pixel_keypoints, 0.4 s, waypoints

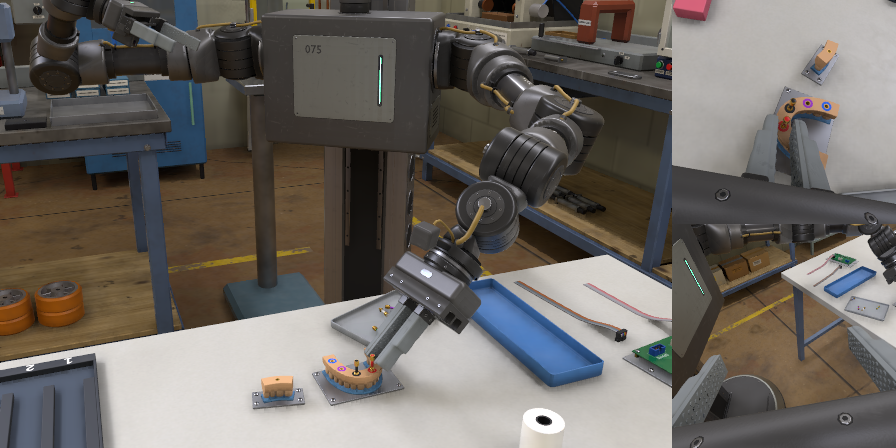R -272 -316 1179, 89 46 -1, -15 27 -95, 110. L 54 154 795, -63 77 -10, -51 -31 80, 13. Camera 480, 0 -93 -37

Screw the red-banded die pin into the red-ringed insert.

R285184500 L559535492529680493547688494
